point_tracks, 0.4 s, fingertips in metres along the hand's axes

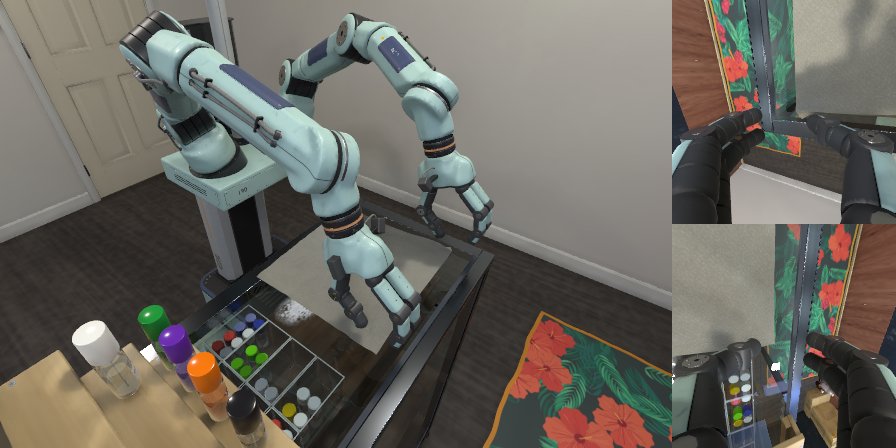R 70 161 565, 32 87 37, 71 4 -70, 58, tips 0 -42 177, 15 38 178, -15 38 178. L 261 14 751, 31 88 37, -71 -4 70, 57, tips 0 42 177, 15 -38 178, -15 -38 178. Camera 1487, -1 -79 -61
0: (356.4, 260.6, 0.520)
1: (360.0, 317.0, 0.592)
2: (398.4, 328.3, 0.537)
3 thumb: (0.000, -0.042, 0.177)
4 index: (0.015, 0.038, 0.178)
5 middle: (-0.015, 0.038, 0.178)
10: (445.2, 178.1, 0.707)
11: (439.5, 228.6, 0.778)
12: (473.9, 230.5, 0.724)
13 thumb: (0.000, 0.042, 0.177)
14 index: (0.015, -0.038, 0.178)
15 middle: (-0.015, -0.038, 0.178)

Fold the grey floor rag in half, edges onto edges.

0: (330.0, 237.2, 0.554)
1: (323.7, 284.8, 0.638)
2: (351.8, 299.0, 0.601)
3 thumb: (0.000, -0.031, 0.176)
4 index: (0.015, 0.031, 0.178)
5 middle: (-0.015, 0.031, 0.178)
10: (414.6, 169.5, 0.723)
11: (400.3, 213.9, 0.809)
12: (427.2, 222.1, 0.770)
13 thumb: (0.000, 0.035, 0.176)
14 index: (0.015, -0.032, 0.178)
15 middle: (-0.015, -0.032, 0.178)
